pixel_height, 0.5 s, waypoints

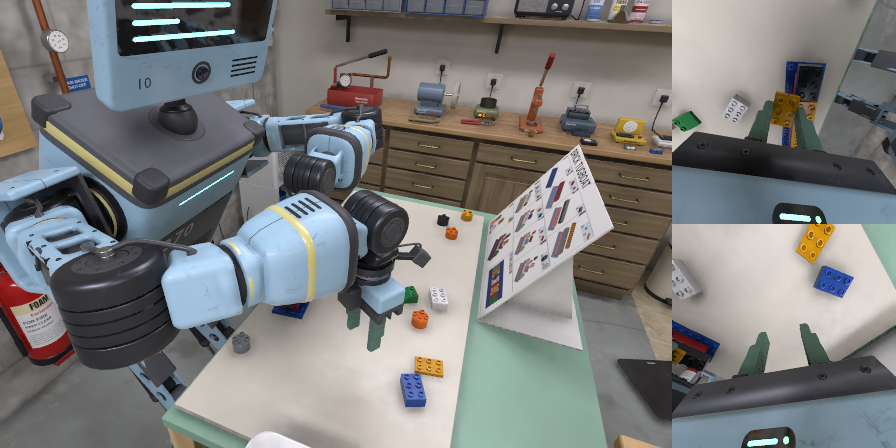R 58 474 446, -1 100 -1, 56 -1 -83, 44. L -37 481 606, 0 100 1, -91 0 42, 31. Base. Camera 571, 1 52 85, 100 -3 0

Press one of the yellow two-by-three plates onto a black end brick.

R362331096 L288279086499482499469
